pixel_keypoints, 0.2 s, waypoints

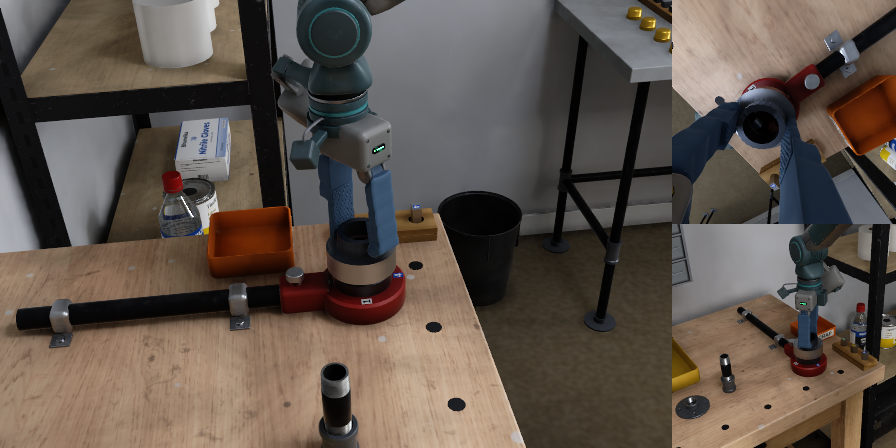R 11 2 896, 5 83 55, -67 -38 63, 53. Camera 594, -5 -83 -55

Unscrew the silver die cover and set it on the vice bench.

R498372493528517505481499483
